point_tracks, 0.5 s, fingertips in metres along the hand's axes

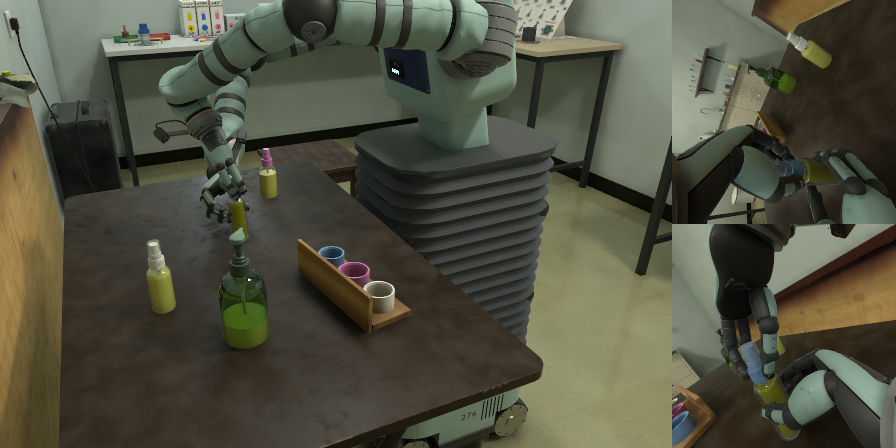R -193 -24 1045, 66 60 -45, -72 35 -60, 25, tips 16 19 105, 19 56 106, 4 57 106. L -188 -64 1023, 31 77 56, -46 -39 80, 14, tips 16 -25 104, 20 -55 106, 4 -50 104. Base. Camera 1235, -1 -90 -44
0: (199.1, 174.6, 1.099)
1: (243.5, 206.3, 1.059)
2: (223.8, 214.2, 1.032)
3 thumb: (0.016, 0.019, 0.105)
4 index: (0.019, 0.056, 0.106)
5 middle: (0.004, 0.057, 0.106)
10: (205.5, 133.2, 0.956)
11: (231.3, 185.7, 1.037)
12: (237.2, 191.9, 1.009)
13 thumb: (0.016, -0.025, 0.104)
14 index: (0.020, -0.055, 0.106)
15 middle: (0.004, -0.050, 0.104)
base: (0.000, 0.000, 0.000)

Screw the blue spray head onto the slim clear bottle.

0: (199.9, 176.0, 1.101)
1: (241.2, 209.0, 1.057)
2: (228.3, 214.3, 1.039)
3 thumb: (0.018, 0.065, 0.079)
4 index: (0.016, 0.023, 0.088)
5 middle: (0.004, 0.038, 0.098)
10: (204.1, 132.0, 0.965)
11: (233.4, 187.1, 1.032)
12: (234.0, 191.2, 1.014)
13 thumb: (0.013, -0.051, 0.093)
14 index: (0.018, -0.037, 0.099)
15 middle: (0.004, -0.041, 0.099)
